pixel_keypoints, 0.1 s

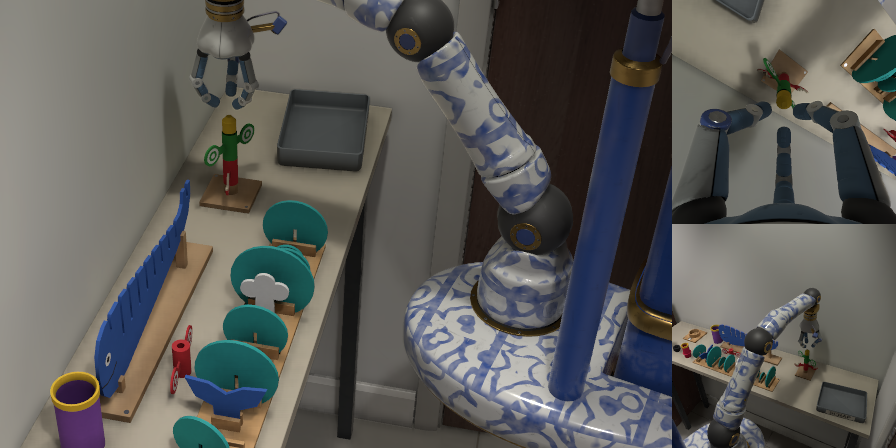R -176 -206 1822, -3 80 60, -13 59 -79, 28, tips 0 -25 146, 18 10 145, -18 10 145. Base. Camera 1135, 3 -80 -60

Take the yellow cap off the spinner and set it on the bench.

R390226506395310507389337504t500499500i505503501m495503501 B500500500
